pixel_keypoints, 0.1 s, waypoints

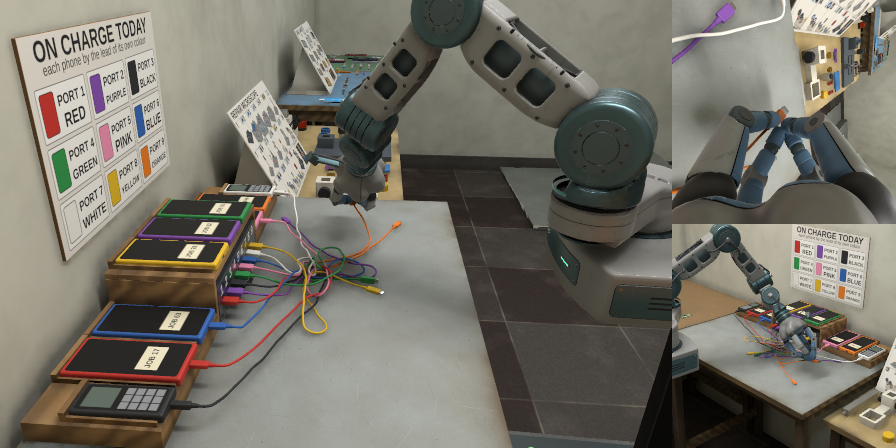R 45 -66 1209, -2 30 95, 86 -48 17, 11, tips 0 -20 158, 8 0 157, 0 10 158, -9 0 157. Base. Camera 530, 0 -91 -42

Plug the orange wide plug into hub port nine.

R523422486506461483512454485t500527484i468500474m500465473r533500474 B500500500
